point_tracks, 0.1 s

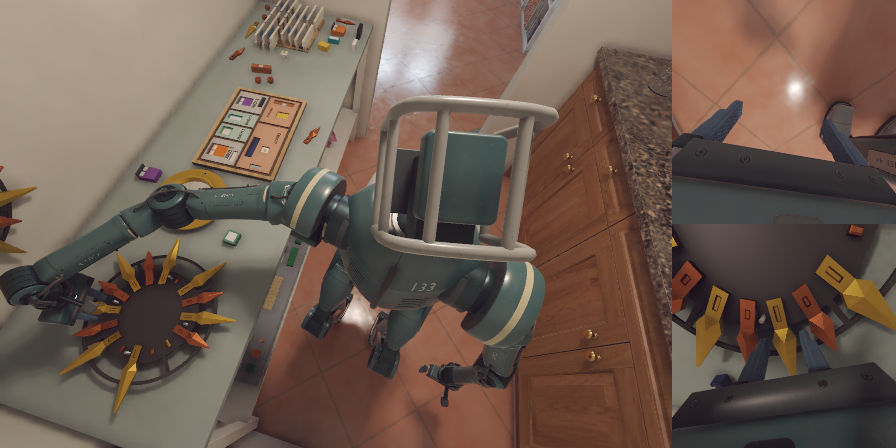R -614 212 770, -6 45 89, -8 89 -45, 43. L 407 632 1239, -4 48 88, -88 -43 20, 110. Base. Camera 1664, 5 -48 -88
0: (58.7, 295.1, 0.663)
1: (99.6, 293.7, 0.784)
2: (88.9, 318.6, 0.756)
10: (444.5, 376.1, 1.134)
11: (419.4, 368.6, 1.252)
12: (449.2, 385.6, 1.226)
base: (0.000, 0.000, 0.000)

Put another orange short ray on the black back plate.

0: (50.6, 289.0, 0.638)
1: (94.6, 288.6, 0.759)
2: (82.6, 314.1, 0.731)
10: (444.5, 376.1, 1.134)
11: (419.3, 368.6, 1.252)
12: (449.2, 385.6, 1.226)
